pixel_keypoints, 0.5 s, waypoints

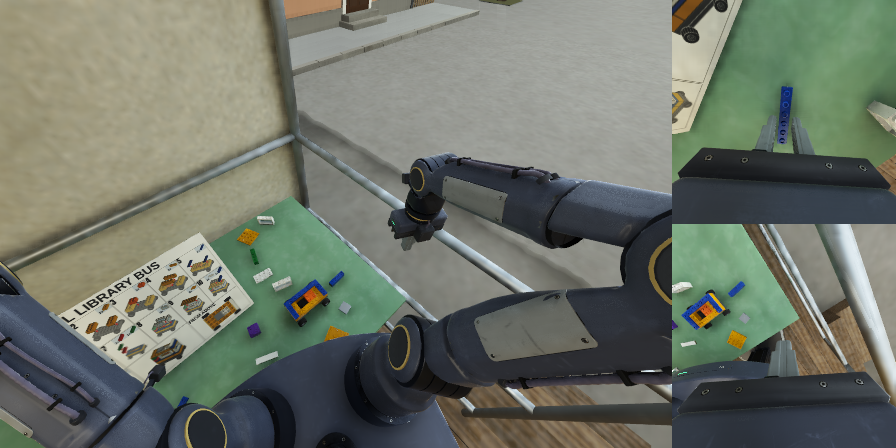R 177 52 596, 0 62 78, 97 -19 15, 0. L -422 493 600, 0 62 78, 96 22 -17, 22. Base. Camera 805, 0 -62 -78

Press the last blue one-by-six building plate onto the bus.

R582482499565531499573528499 L305790515342793513329784512 B500500500
